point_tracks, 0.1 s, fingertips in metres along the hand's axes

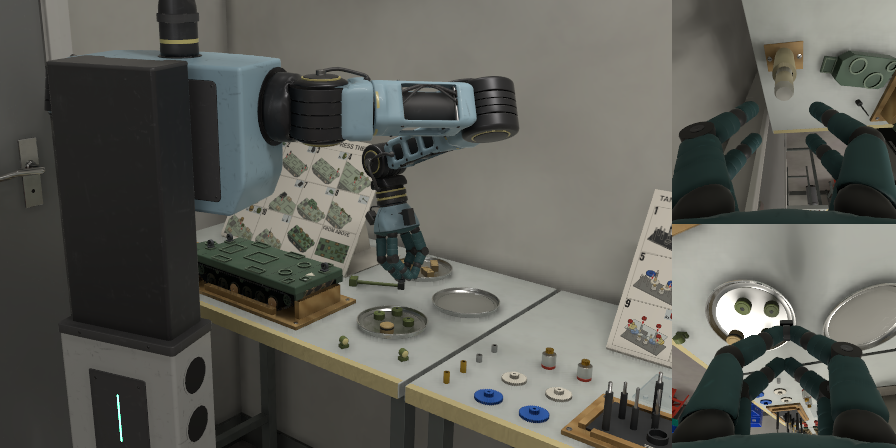R 133 94 1623, 18 98 5, 83 -18 53, 0, tips 19 -5 130, 19 11 131, -19 6 130, -19 -6 130. L -386 -99 2000, -19 97 13, 68 22 -69, 48, tips 19 32 131, 19 -32 131, -19 -32 131, -19 31 131. Base. Camera 1449, 0 -95 -30
0: (393.2, 210.5, 1.617)
1: (400.0, 273.0, 1.618)
2: (408.2, 270.8, 1.629)
3 thumb: (0.019, -0.005, 0.130)
4 index: (0.019, 0.011, 0.131)
5 middle: (-0.019, 0.006, 0.130)
6 ring: (-0.019, -0.006, 0.130)
10: (180.5, 131.3, 1.985)
11: (180.0, 184.1, 1.977)
12: (164.4, 178.7, 2.023)
13 thumb: (0.019, 0.032, 0.131)
14 index: (0.019, -0.032, 0.131)
15 middle: (-0.019, -0.032, 0.131)
16 ring: (-0.019, 0.031, 0.131)
base: (0.000, 0.000, 0.000)

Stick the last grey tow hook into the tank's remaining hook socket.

0: (353.4, 202.2, 1.602)
1: (361.7, 265.1, 1.604)
2: (369.5, 262.7, 1.616)
3 thumb: (0.019, 0.004, 0.127)
4 index: (0.019, -0.005, 0.124)
5 middle: (-0.019, -0.009, 0.123)
6 ring: (-0.019, 0.009, 0.123)
10: (180.5, 131.3, 1.985)
11: (180.2, 184.1, 1.976)
12: (164.4, 178.7, 2.024)
14 index: (0.019, -0.032, 0.132)
